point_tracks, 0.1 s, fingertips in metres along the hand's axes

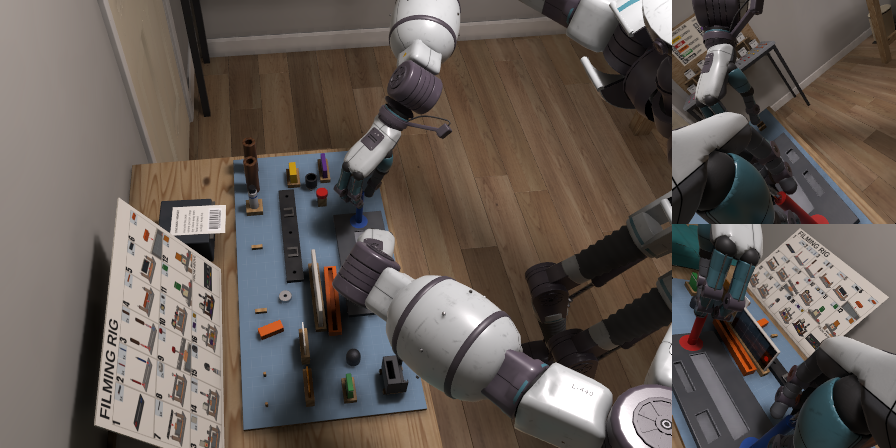R 56 -64 1376, -9 63 77, -79 43 -44, 16, tips 21 40 153, 34 76 155, 8 77 154. L 77 104 1243, 0 54 84, -8 84 -54, 18, tips 21 -39 153, 33 -77 155, 9 -77 154. Base. Camera 1167, 1 -61 -79
0: (368.6, 152.7, 1.283)
1: (368.0, 189.5, 1.384)
2: (354.8, 196.4, 1.368)
3 thumb: (0.021, 0.040, 0.153)
4 index: (0.034, 0.076, 0.155)
5 middle: (0.008, 0.077, 0.154)
10: (378.4, 245.0, 1.143)
11: (374.4, 285.8, 1.233)
12: (375.3, 268.4, 1.254)
13 thumb: (0.021, -0.039, 0.153)
14 index: (0.033, -0.077, 0.155)
15 middle: (0.009, -0.077, 0.154)
base: (0.000, 0.000, 0.000)

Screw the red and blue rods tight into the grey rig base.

0: (366.8, 150.8, 1.286)
1: (365.8, 188.1, 1.386)
2: (355.8, 197.2, 1.366)
5 middle: (0.009, 0.076, 0.154)
10: (381.2, 245.2, 1.143)
11: (377.7, 285.4, 1.234)
12: (373.8, 268.1, 1.254)
14 index: (0.033, -0.076, 0.154)
